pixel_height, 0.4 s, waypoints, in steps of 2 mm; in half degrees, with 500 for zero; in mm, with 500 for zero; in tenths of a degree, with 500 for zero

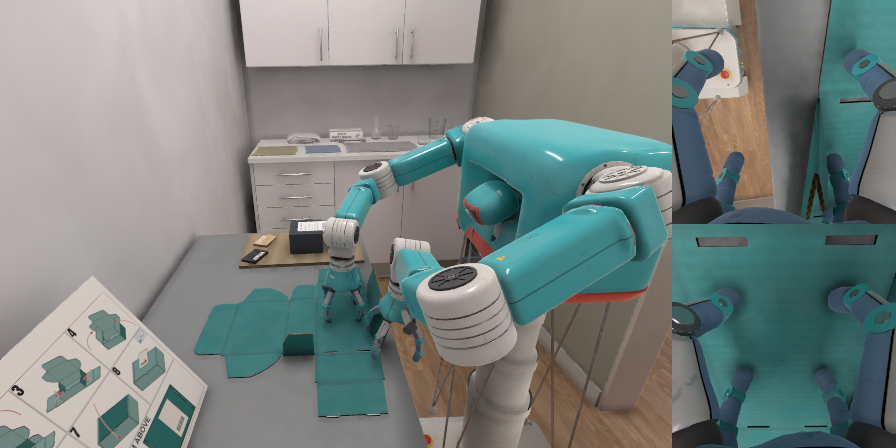R 8 559 747, 0 100 0, 73 0 -69, 85, tips 0 -49 123, 50 0 123, 0 49 123, -49 0 123. L 116 554 623, -12 99 -1, -66 -9 -74, 110, tips 0 62 123, 62 0 123, 0 -61 123, -64 0 123. Base. Camera 1374, -1 40 92, 100 1 0

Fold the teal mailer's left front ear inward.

R342313401500500501502t500500500i497500501m500501500r494500500 L381342415501500489499t500500500i500500500m500500500r502500501 B500500500
